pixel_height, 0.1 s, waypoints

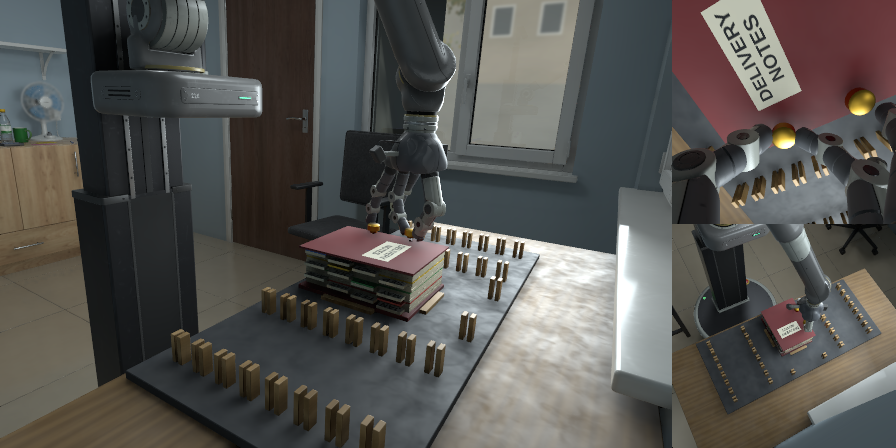R 151 216 784, 0 100 0, -48 0 88, 20, tips 0 -23 175, 30 94 176, 0 20 177, -30 98 175. Base. Camera 342, 1 27 96, 100 -4 0

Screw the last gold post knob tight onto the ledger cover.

R410225126500500500486t500509497i500500500m500487496r500500500 B500500500
